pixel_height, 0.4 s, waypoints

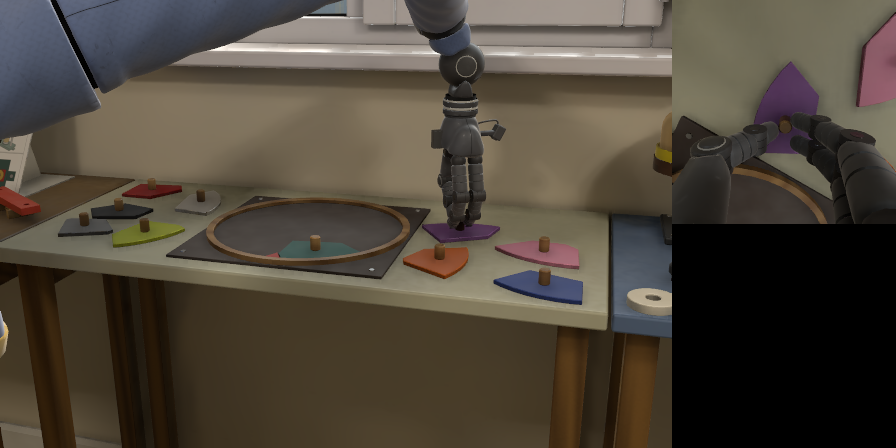R 210 422 1364, 0 100 1, 22 1 -97, 14, tips 0 -18 177, 15 17 179, -15 19 178. Base. Camera 455, -1 31 95, 100 2 0

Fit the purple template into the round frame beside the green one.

R456215028500500500494t500501499i500498500m500492500 B500500500
